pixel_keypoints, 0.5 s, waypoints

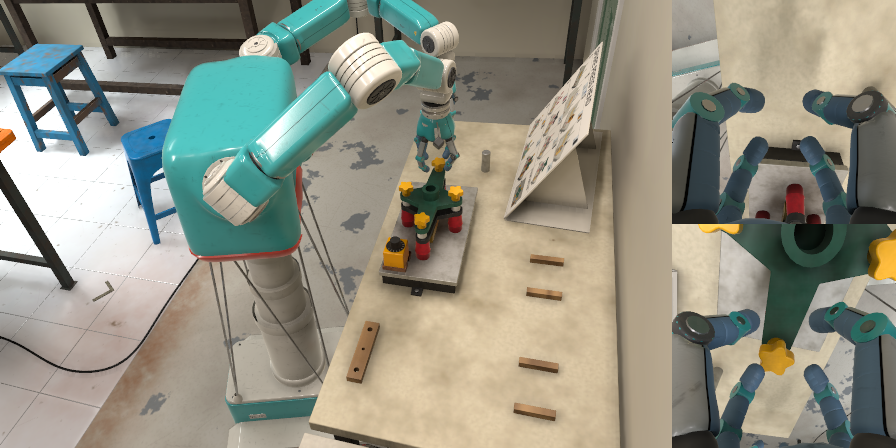R 227 -144 1349, 12 74 66, -66 -43 61, 50, tips 0 -32 123, 32 0 123, 0 32 122, -31 0 123. L 268 -278 1549, 11 75 66, 83 -43 35, 41, tips 0 27 123, 27 0 123, 0 -27 123, -27 0 124. Base. Camera 983, -13 -74 -66

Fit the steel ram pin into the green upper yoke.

R588380416602463417576439425t500500500i500500500m500500501r500500500 L646316481654371482632384483t500500501i501500500m500500500r500500500
